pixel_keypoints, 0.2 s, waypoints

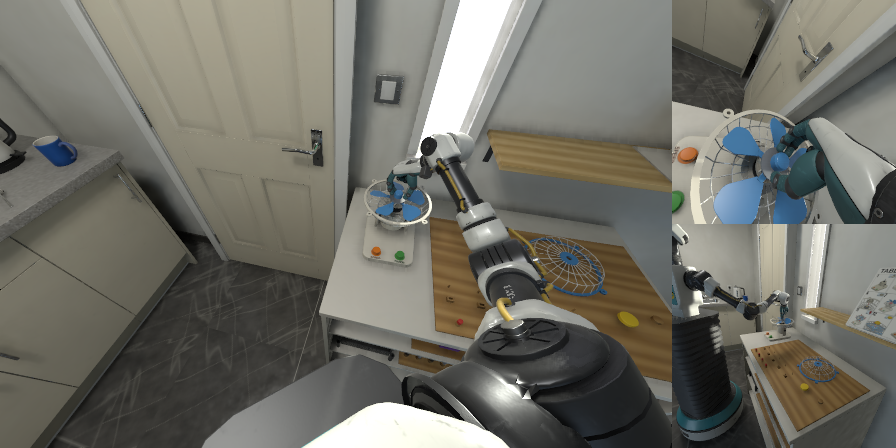R 208 -101 787, 1 67 74, -77 -48 43, 29, tips 15 25 124, 24 69 125, 6 69 125, -10 40 66, -21 39 59. Base. Head -26 47. Camera 705, 0 -67 -74

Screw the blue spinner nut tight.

R570405500569454509557451492t500500500i500500500m500500500r500500499l500500500 B500500500
